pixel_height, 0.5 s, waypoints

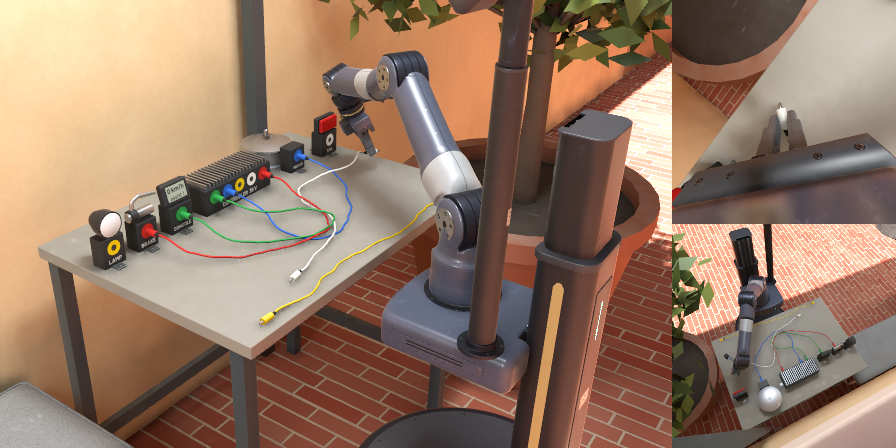R 100 827 2016, 39 91 13, 32 0 -95, 13. Base. Camera 886, 0 46 89, 100 -1 0

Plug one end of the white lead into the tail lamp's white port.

R367141078499456500487 B500500500
